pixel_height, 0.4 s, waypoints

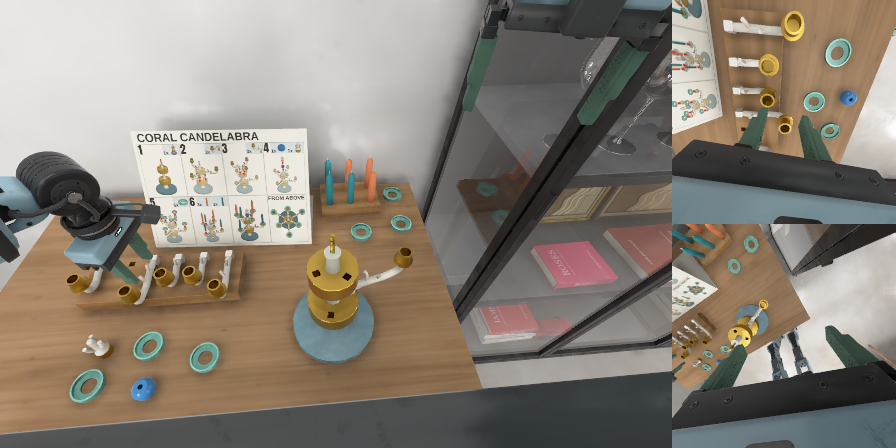R 209 162 314, 1 100 0, 97 -1 -25, 110. L -373 481 313, 0 100 2, -8 2 -100, 44. Base. Camera 664, 0 75 66, 100 0 0

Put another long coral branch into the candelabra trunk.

R528103502 L114279149501482501500 B500500500
